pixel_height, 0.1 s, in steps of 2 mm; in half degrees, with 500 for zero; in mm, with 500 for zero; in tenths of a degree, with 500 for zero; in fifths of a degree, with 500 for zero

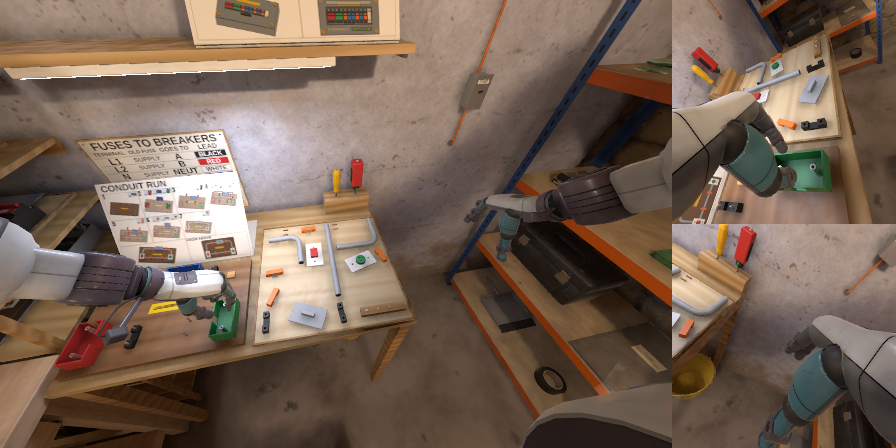R 417 462 420, 0 100 0, -14 0 99, 119, tips 21 -14 152, 30 130 154, 6 130 155. L -305 563 256, -1 100 0, -82 -1 -58, 13, tips 21 -35 153, 23 -81 154, 9 -55 93. Base. Head -8 45. Camera 1526, 0 71 71, 100 0 0

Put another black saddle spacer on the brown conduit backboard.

R485234532500500500500 L232305481499521499501t500500500i500500500m500500500 B500500500
